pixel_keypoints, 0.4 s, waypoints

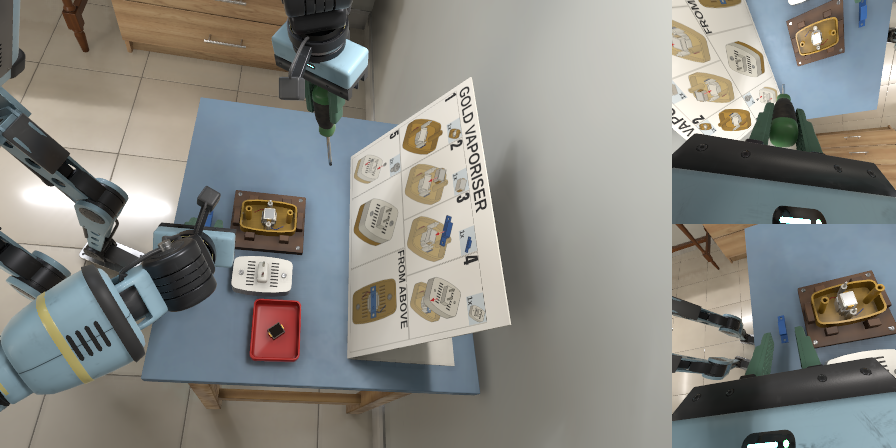R -220 4 751, -13 -28 95, 98 9 16, 31. L -17 -167 638, 3 40 92, -84 -49 24, 29. Camera 758, 18 -46 -87

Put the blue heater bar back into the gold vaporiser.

R353541502351502502382506501 L482229499482321494494330505
